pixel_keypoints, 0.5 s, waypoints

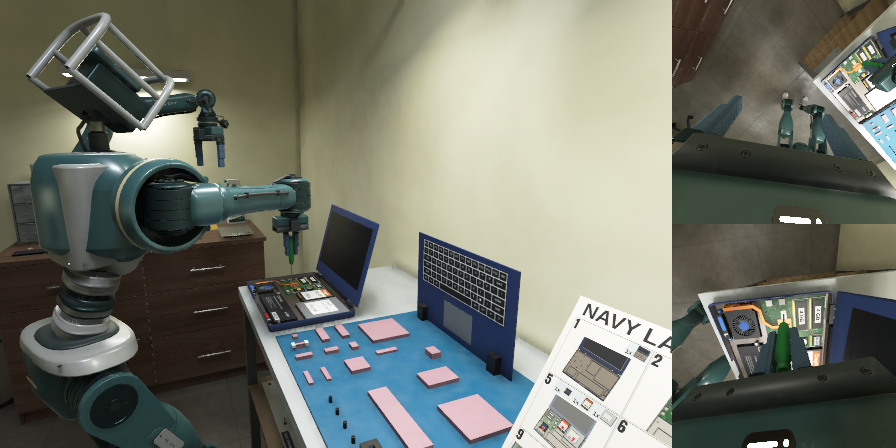R -149 91 1313, 0 98 22, 87 -11 47, 17. L -429 -209 1349, 1 98 21, 79 13 -60, 110. Base. Camera 490, -1 -98 -21

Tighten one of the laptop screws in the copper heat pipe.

R454486500455540500455538502 L372354500 B500500500
